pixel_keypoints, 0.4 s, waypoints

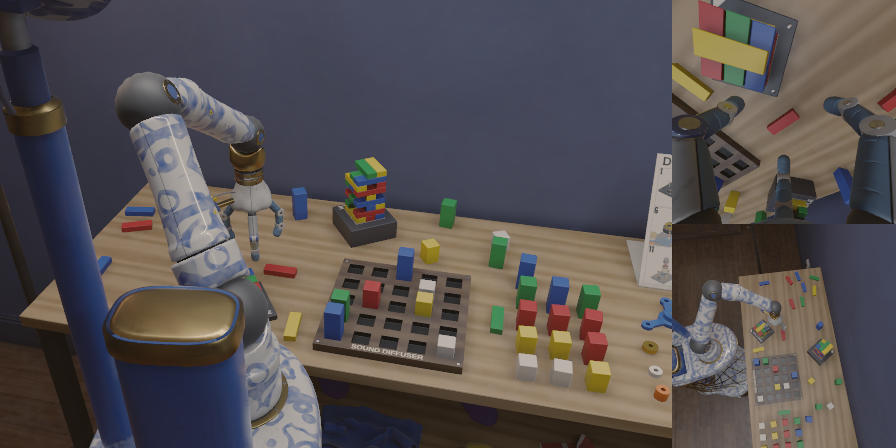R -179 35 1430, 0 85 53, -14 -52 84, 99, tips 0 -58 147, 49 29 146, -50 28 146. Base. Camera 915, 0 -84 -54

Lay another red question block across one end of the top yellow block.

R422441588436525590414488579t500500500i500500500m500500500
